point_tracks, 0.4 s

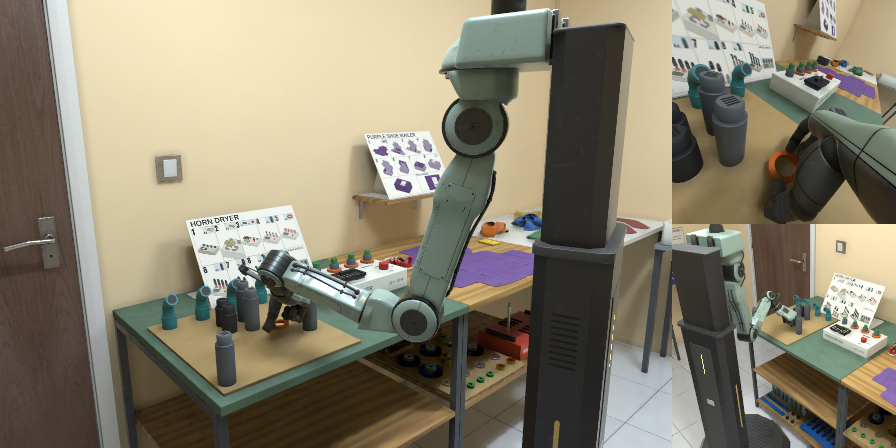R -153 278 1371, -26 90 36, 51 -18 84, 27, tips 23 24 129, 23 87 130, 8 53 77, -13 50 68. Base. Camera 584, -2 -98 -21
0: (288.9, 287.8, 1.329)
1: (273.3, 328.5, 1.352)
2: (283.9, 322.3, 1.391)
3: (0.023, 0.024, 0.129)
4: (0.023, 0.087, 0.130)
5: (0.008, 0.053, 0.077)
6: (-0.013, 0.050, 0.068)
base: (0.000, 0.000, 0.000)

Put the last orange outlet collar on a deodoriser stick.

0: (287.8, 258.4, 1.316)
1: (273.9, 299.1, 1.345)
2: (281.2, 295.4, 1.373)
3: (0.024, 0.047, 0.121)
4: (0.026, 0.066, 0.121)
5: (0.008, 0.054, 0.076)
6: (-0.013, 0.052, 0.067)
